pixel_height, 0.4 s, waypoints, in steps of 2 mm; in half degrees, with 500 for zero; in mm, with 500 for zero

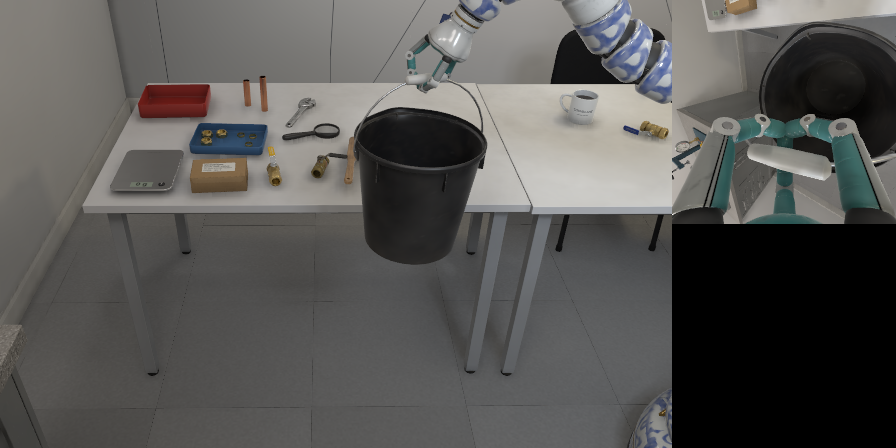R 171 549 1246, -50 86 5, 76 47 -45, 0, tips 0 -6 132, 6 6 133, -7 6 133. Camera 1709, 0 58 81, 100 -1 0

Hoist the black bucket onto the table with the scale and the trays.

R424076578495517506500t500502498i497498497m503497497
